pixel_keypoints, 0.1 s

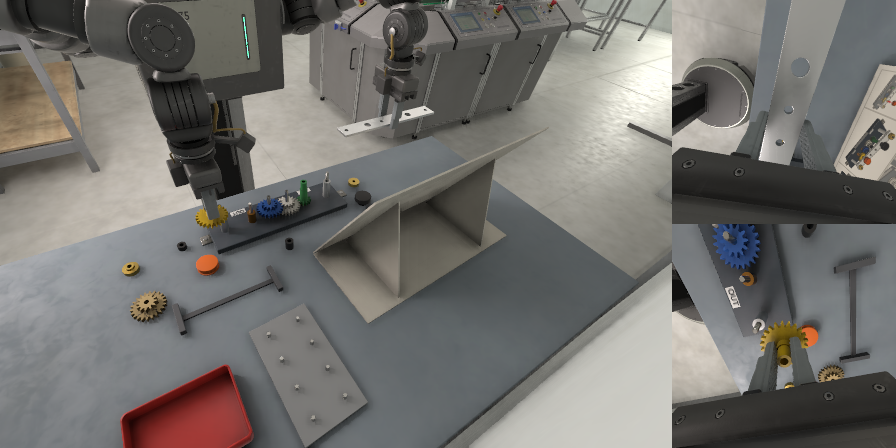R -237 -29 620, -6 70 71, 51 63 -58, 17. L 134 -268 840, -6 70 71, 52 63 -58, 39. Base. Camera 1401, 6 -70 -71

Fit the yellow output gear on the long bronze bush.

R384374550393448539398460548 L560271499557349503545336496 B500500500
